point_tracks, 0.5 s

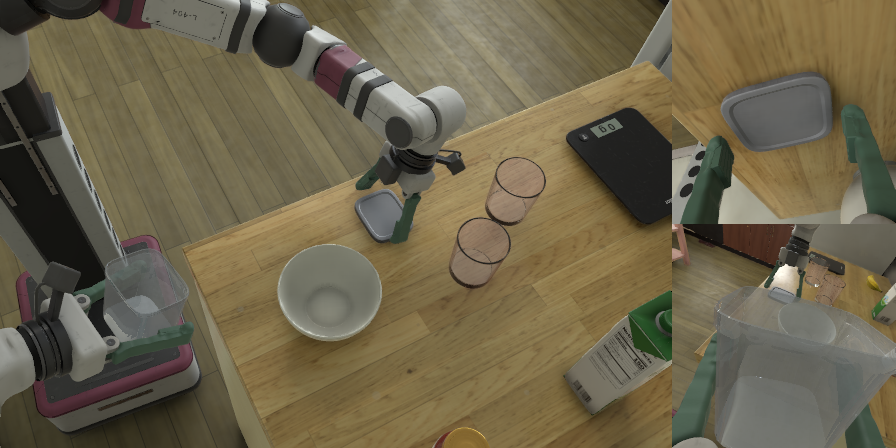R -211 93 754, 68 -26 68, 64 66 -39, 89. L 75 -24 1040, -31 62 73, 46 76 -45, 100. Camera 888, 5 -53 -84
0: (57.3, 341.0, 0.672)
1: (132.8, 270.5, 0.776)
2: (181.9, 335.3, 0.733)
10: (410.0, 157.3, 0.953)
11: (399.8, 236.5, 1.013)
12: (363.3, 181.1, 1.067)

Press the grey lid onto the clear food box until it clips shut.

0: (57.0, 340.9, 0.672)
1: (137.5, 276.9, 0.771)
2: (176.3, 328.1, 0.737)
10: (408.6, 161.8, 0.961)
11: (395.3, 235.0, 1.025)
12: (365.5, 189.6, 1.070)
